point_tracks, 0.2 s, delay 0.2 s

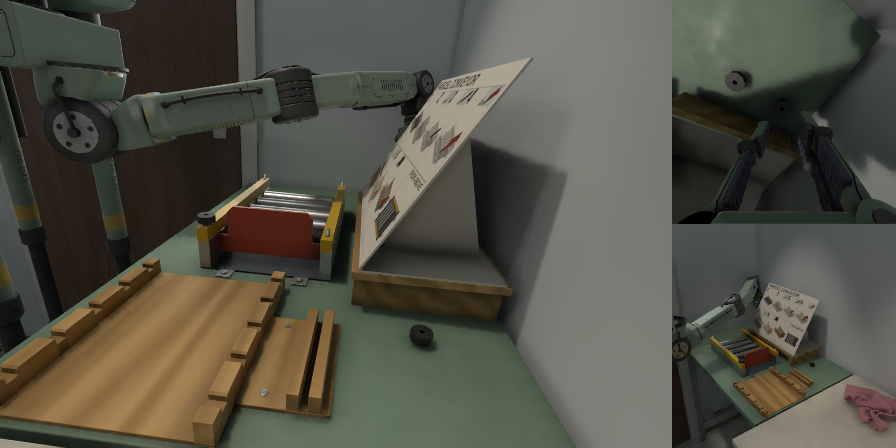R 215 -104 859, 5 99 11, 91 -9 41, 37. Base. Camera 268, 7 -93 -36
0: (415.9, 136.6, 0.845)
1: (408.1, 183.8, 0.847)
2: (425.4, 182.9, 0.870)
base: (0.000, 0.000, 0.000)

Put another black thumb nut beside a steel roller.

0: (414.6, 141.5, 0.849)
1: (406.8, 188.4, 0.851)
2: (424.2, 187.4, 0.875)
